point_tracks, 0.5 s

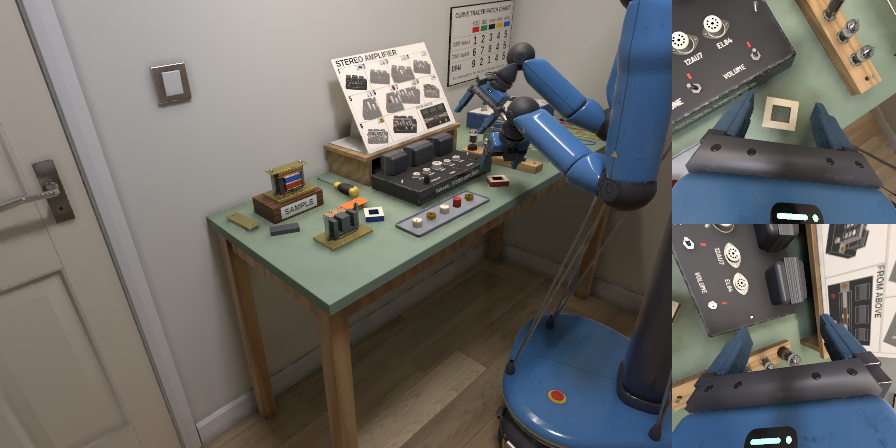R 422 -329 1372, -45 65 61, -57 -74 37, 94. L 476 -176 1277, 7 45 89, 100 -5 -5, 79. Base. Camera 538, -7 -88 -47
0: (495.1, 86.2, 1.298)
1: (481.9, 130.3, 1.351)
2: (457.2, 106.8, 1.392)
10: (509.6, 137.3, 1.170)
11: (514.9, 162.0, 1.275)
12: (480.7, 164.0, 1.279)
base: (0.000, 0.000, 0.000)

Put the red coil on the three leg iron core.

10: (509.0, 139.7, 1.174)
11: (514.5, 164.1, 1.278)
12: (480.3, 166.2, 1.283)
